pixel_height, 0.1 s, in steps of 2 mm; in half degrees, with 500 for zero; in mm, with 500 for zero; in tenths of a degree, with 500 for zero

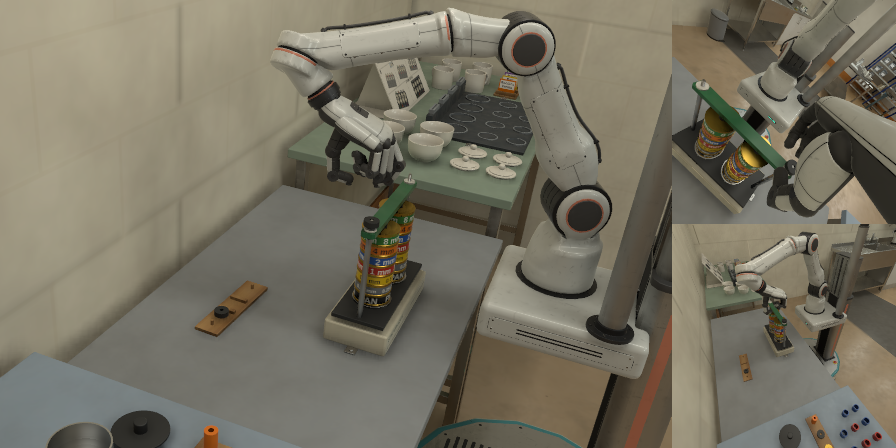R 110 608 1368, 5 100 -1, 99 -5 -14, 21, tips 23 37 154, 24 95 156, 9 62 104, -14 58 90, -31 57 81. Base. Camera 1688, 4 45 89, 100 -9 0

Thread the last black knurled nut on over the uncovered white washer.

R346188529502469499499t500500500i500500500m500500502r500500502l501500502 B500500500
